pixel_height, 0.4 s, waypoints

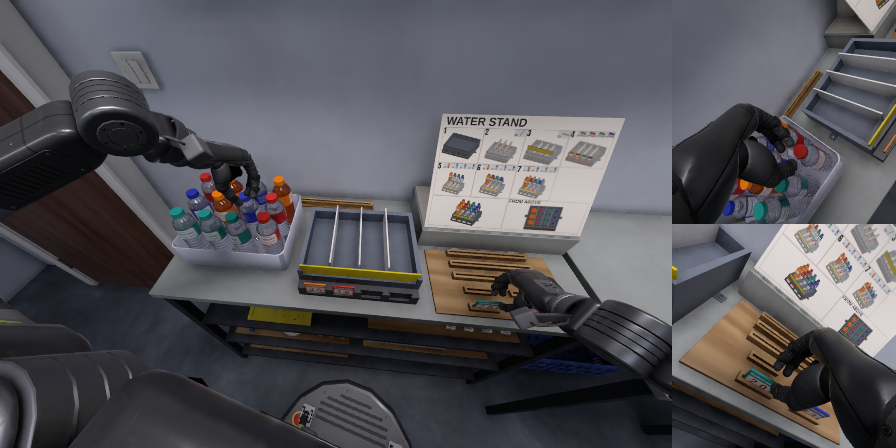R 368 505 225, 1 99 14, 10 -14 98, 15, tips 15 32 125, 24 62 126, 6 62 126, -10 41 66, -21 39 60. L -192 304 357, 0 100 0, -51 0 -86, 15, tips 15 -32 125, 24 -62 125, 7 -62 126, -10 -40 66, -21 -39 59. Base. Head 19 45. Camera 586, -1 74 67, 100 2 0

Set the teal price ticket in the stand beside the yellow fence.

R494301051t499500500i500500500m500499500r500500500l499500499 L243195282500500500499t500499500m500500500l499500500 B500500500
